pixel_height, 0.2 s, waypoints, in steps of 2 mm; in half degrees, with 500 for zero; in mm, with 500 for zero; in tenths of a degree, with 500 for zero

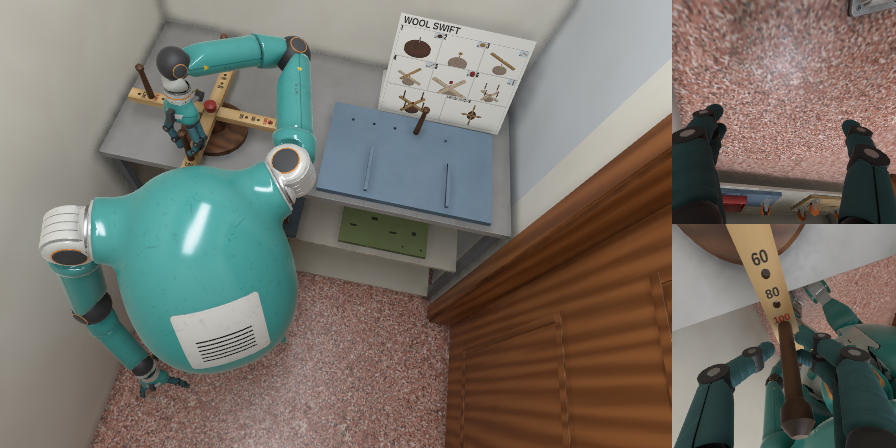R -291 927 652, -5 97 -24, 91 -6 -41, 21, tips 0 -19 145, 12 20 146, -12 19 146. L -429 1640 102, 10 96 -24, 99 -7 16, 126, tips 0 75 145, 12 -74 147, -12 -74 147. Base. Camera 1873, 10 90 43, 99 -11 0

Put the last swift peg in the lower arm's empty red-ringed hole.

R187142475500500500541t500478501i500521500m500521500 L164388117 B500500500
